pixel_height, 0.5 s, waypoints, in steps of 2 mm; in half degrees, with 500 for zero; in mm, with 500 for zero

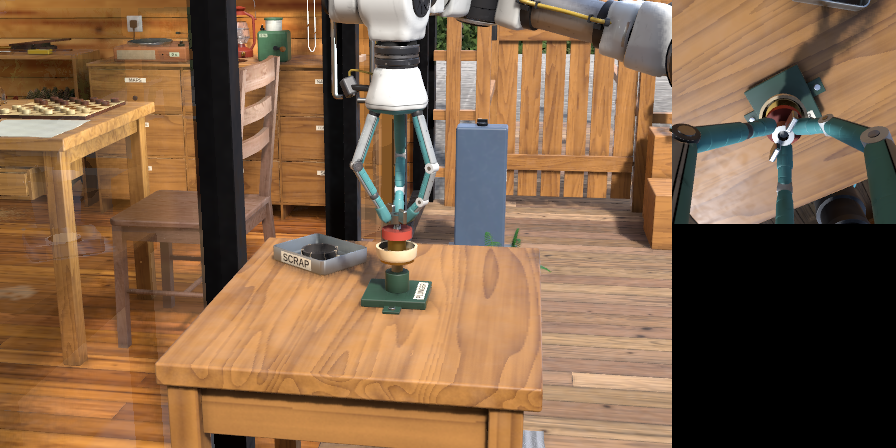R 78 353 1298, 0 100 0, 93 0 36, 16, tips 0 -15 199, 11 7 199, -12 8 199. Camera 1296, 0 27 96, 100 2 0

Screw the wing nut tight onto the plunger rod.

R396216469500527500485t500510497i487495496m514490494
